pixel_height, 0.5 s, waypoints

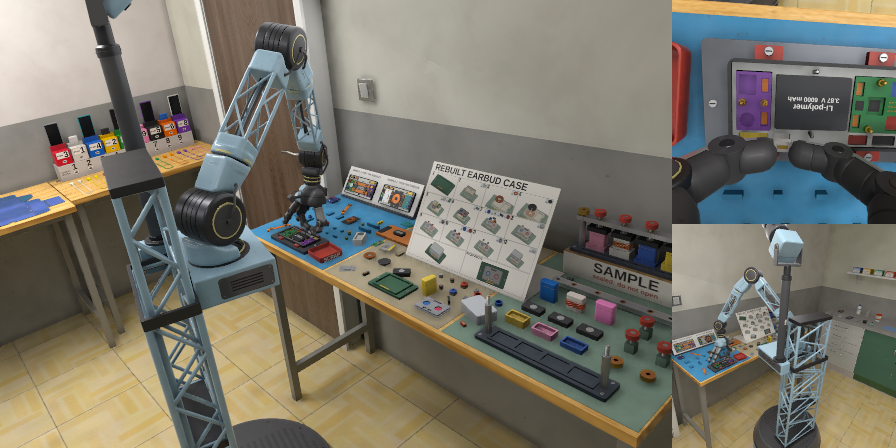R -190 811 1787, -17 98 -7, -62 -5 78, 8, tips 0 -18 158, 30 116 164, 0 14 160, -30 116 164. Camera 851, -5 41 91, 99 12 0

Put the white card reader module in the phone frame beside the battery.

R309230036500500500497t500501499i500500499m500497499r500500499
